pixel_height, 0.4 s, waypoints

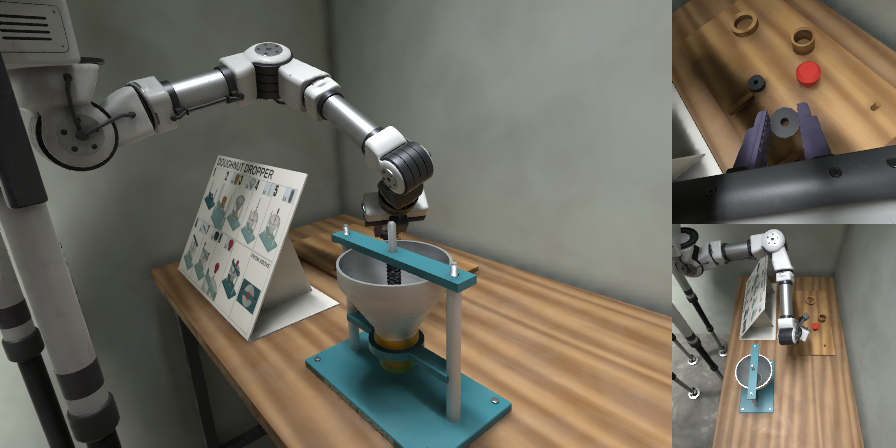R 81 280 805, -8 69 72, 99 0 11, 29. Base. Camera 399, -3 31 95, 100 8 0

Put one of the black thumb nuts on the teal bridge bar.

R391205196500551500471 B500500500
